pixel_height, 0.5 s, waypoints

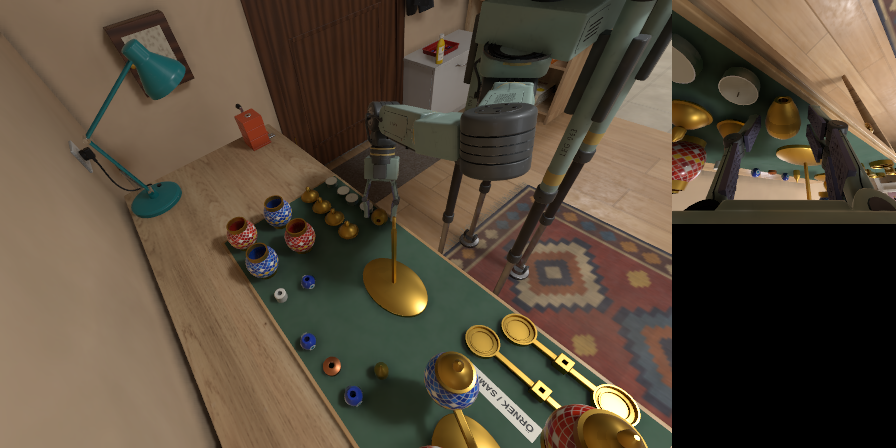R 33 620 571, -11 87 -49, 98 0 -22, 59. Base. Camera 664, -11 75 65, 99 14 0

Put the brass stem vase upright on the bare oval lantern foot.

R379212039500500500477 B500500500
